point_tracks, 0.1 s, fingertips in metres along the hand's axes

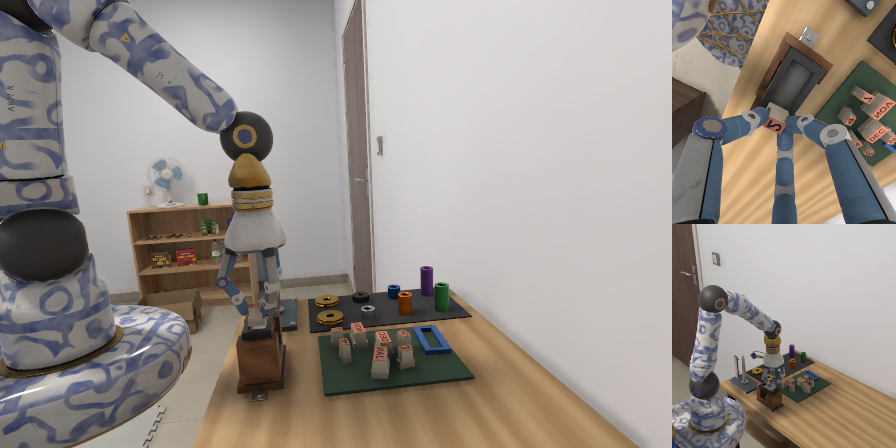R -115 124 553, 5 98 17, 99 -7 10, 13, tips 0 -26 147, 7 5 146, -7 5 146. Base. Camera 340, -6 -98 -18
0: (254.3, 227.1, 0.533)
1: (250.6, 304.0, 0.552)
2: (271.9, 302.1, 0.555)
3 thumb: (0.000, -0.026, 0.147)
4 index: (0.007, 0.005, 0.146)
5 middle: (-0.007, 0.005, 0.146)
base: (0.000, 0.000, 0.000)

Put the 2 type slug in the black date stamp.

0: (254.9, 230.8, 0.532)
1: (255.0, 307.3, 0.551)
2: (268.0, 306.1, 0.553)
3 thumb: (0.000, -0.016, 0.144)
4 index: (0.002, -0.001, 0.142)
5 middle: (-0.002, -0.001, 0.142)
